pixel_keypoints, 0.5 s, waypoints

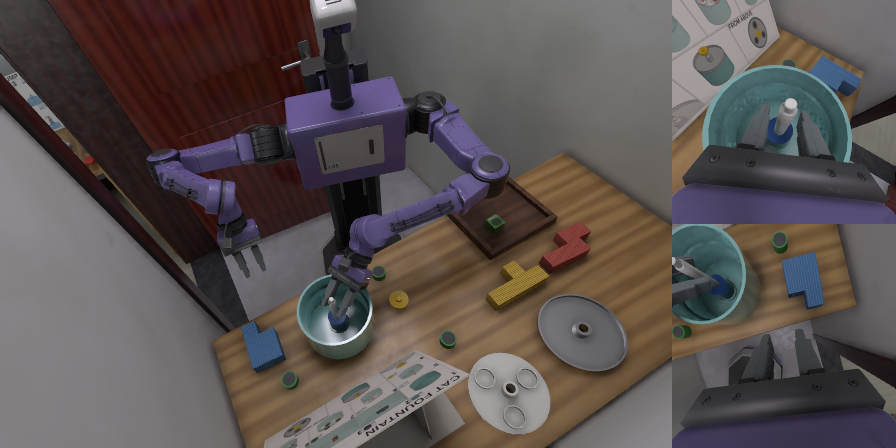R -209 113 963, 27 83 49, -92 37 -12, 32. L -4 206 946, -41 90 18, -77 -44 47, 40. Base. Camera 983, -14 -60 -79

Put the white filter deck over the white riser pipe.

R399506500 L532521442504582440525599441
